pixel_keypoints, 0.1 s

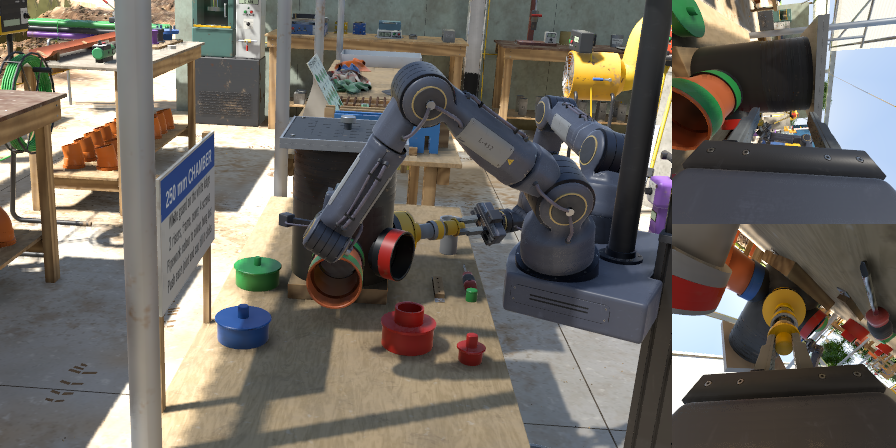R 333 8 2161, -90 10 -43, 31 83 -46, 22. L 2 -38 1663, 8 -29 95, 21 -93 -30, 69. Base. Camera 1420, 4 -95 -30

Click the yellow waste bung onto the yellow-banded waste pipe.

R656497500618499497621508502 L495497500 B500500500
